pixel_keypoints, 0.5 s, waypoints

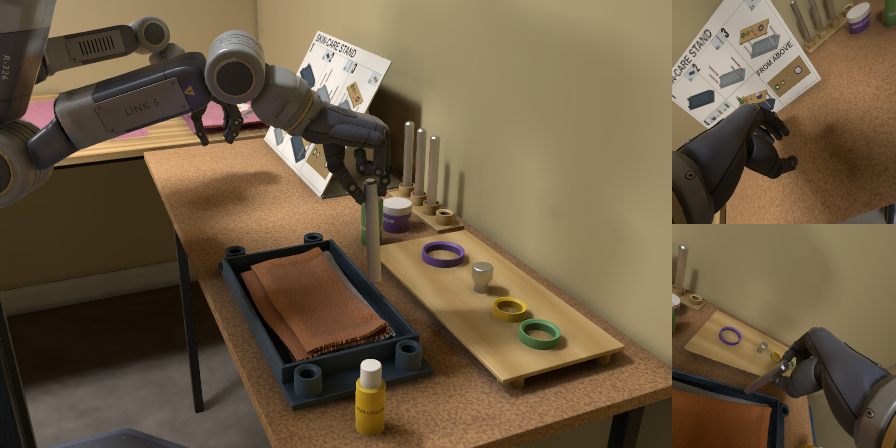R 45 -44 880, 26 85 45, 94 -33 7, 5, tips 15 32 124, 16 60 125, 7 45 62, -10 43 56, -22 42 51. L -241 -175 1380, 0 91 41, -93 15 -32, 34, tips 15 -22 125, 21 -71 125, 4 -72 125, -13 -72 122, -28 -74 109. Base. Camera 521, -1 -91 -41

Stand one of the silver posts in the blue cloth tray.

R441371322465524332483517330t501514496i502486495m500499501r500500500l501499501 L377282500369373501393368499t500500500i500500501m500499501l500500500 B500500500
